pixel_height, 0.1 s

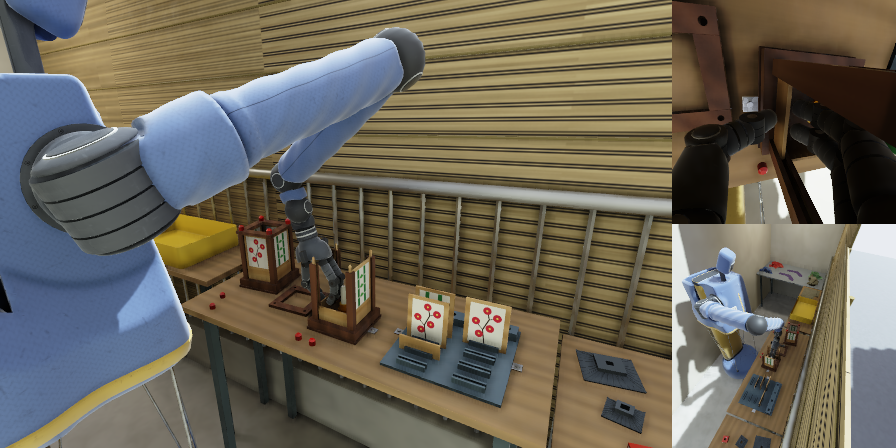R -48 534 967, 26 95 -17, 82 -31 -49, 15, tips 0 -20 176, 15 18 178, -15 18 178. Base. Camera 595, -1 31 95, 100 4 0

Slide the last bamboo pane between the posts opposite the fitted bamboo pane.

R325286091500500500501t500500500i500501500m500501500 B500500500
